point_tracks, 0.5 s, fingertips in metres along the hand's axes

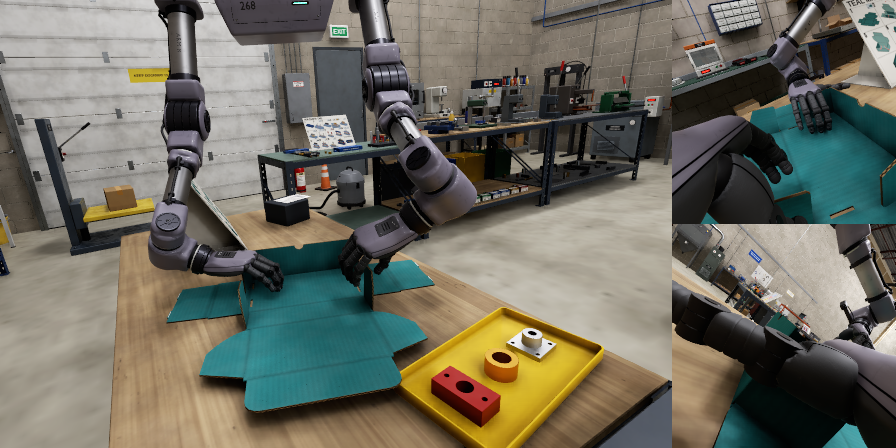R -163 150 837, 53 80 27, 85 -52 -12, 60, tips 123 11 37, 24 86 125, 5 87 125, -14 86 121, -36 86 109. L 56 88 732, -17 80 58, 97 3 23, 42, tips 15 -19 124, 23 -75 125, 5 -76 125, -13 -76 122, -34 -76 110. Base. Camera 378, -7 -95 -30
0: (230.6, 247.6, 0.804)
1: (248.2, 298.2, 0.842)
2: (277.6, 280.5, 0.832)
3 thumb: (0.123, 0.011, 0.037)
4 index: (0.024, 0.086, 0.125)
5 middle: (0.005, 0.087, 0.125)
6 ring: (-0.014, 0.086, 0.121)
7 little: (-0.036, 0.086, 0.109)
10: (377.5, 218.6, 0.662)
11: (378.2, 267.5, 0.739)
12: (348.2, 267.3, 0.724)
13 thumb: (0.015, -0.019, 0.124)
14 index: (0.023, -0.075, 0.125)
15 middle: (0.005, -0.076, 0.125)
16 ring: (-0.013, -0.076, 0.122)
17 little: (-0.034, -0.076, 0.110)
base: (0.000, 0.000, 0.000)

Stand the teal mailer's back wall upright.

0: (232.0, 250.1, 0.810)
1: (249.9, 299.8, 0.848)
2: (277.8, 283.1, 0.839)
3 thumb: (0.124, 0.012, 0.038)
5 middle: (0.005, 0.080, 0.126)
6 ring: (-0.015, 0.087, 0.122)
7 little: (-0.036, 0.085, 0.110)
10: (376.0, 224.5, 0.648)
11: (379.2, 272.4, 0.726)
12: (353.1, 274.0, 0.716)
13 thumb: (0.015, -0.024, 0.124)
14 index: (0.023, -0.070, 0.125)
15 middle: (0.005, -0.069, 0.125)
16 ring: (-0.012, -0.068, 0.122)
17 little: (-0.033, -0.073, 0.110)
